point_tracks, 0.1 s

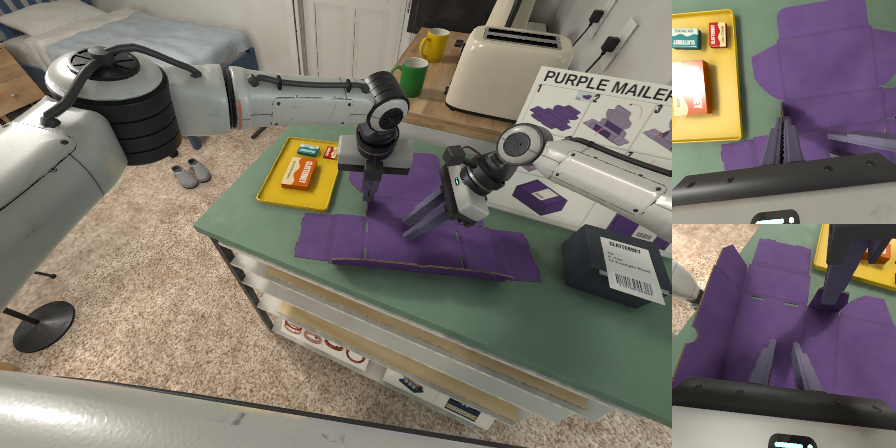R 165 8 601, -48 50 72, 9 -79 60, 29. L 74 -68 617, 3 40 91, 99 9 -8, 2. Base. Head 8 52. Camera 496, 0 -62 -79
0: (451.9, 195.7, 0.514)
1: (409.9, 235.4, 0.586)
2: (408.1, 217.9, 0.616)
10: (372.2, 161.4, 0.507)
11: (372.3, 193.8, 0.616)
12: (362.5, 193.1, 0.618)
base: (0.000, 0.000, 0.000)
head: (0.131, 0.908)

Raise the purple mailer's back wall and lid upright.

0: (449.1, 204.1, 0.526)
1: (409.3, 242.9, 0.598)
2: (407.4, 225.1, 0.628)
10: (372.6, 164.0, 0.504)
11: (372.7, 194.9, 0.614)
12: (362.3, 194.1, 0.616)
